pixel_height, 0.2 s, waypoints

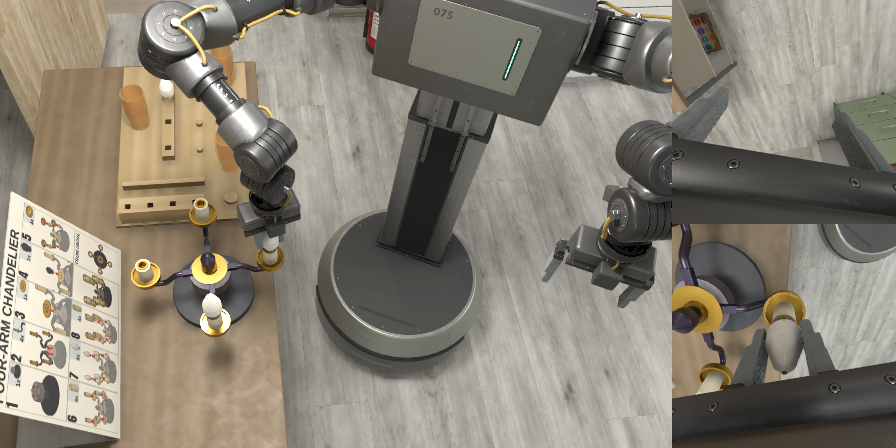R -56 1173 692, 0 100 0, 92 0 40, 34. L 448 925 479, 0 100 0, 94 0 -34, 110. Base. Camera 1369, 5 85 53, 100 -6 0

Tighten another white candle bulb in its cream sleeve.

R269237196500501500515 L585285444 B500500500
